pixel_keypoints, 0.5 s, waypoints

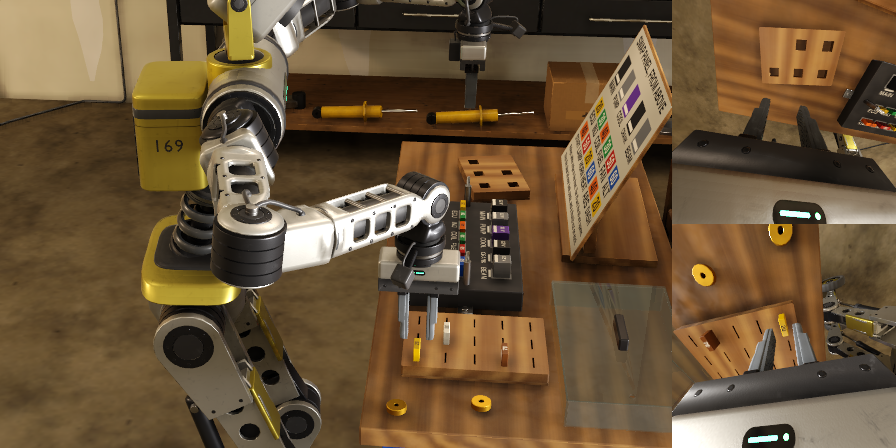R 116 151 1559, 1 89 46, -99 -5 10, 26. L 260 -245 2107, 1 89 46, -11 46 -88, 39. Base. Camera 913, 0 -89 -46

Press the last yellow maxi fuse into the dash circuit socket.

R581571509 L636221500 B500500500
